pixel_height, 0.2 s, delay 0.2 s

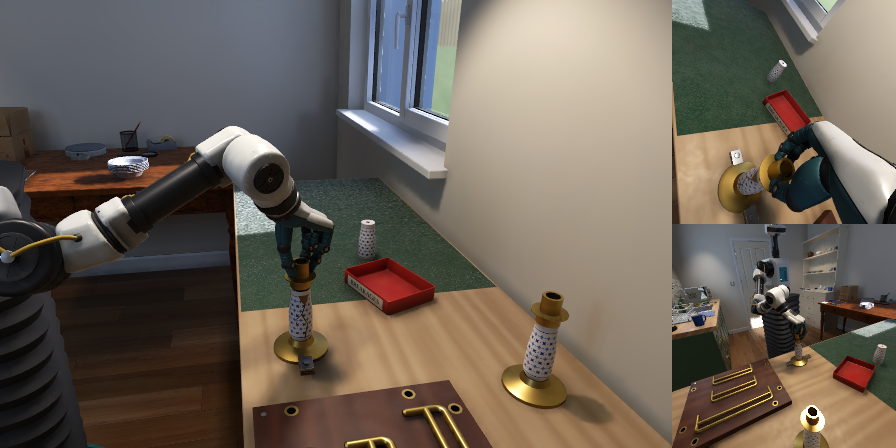R -54 360 707, 1 100 -1, 58 0 81, 22, tips 15 28 124, 24 65 125, 6 65 125, -10 41 57, -22 42 51. Base. Camera 526, 1 37 93, 100 -2 0

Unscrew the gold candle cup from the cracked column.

R300266166501409501485t499516496i499492498m500493498r499501499l501499500 B500500500
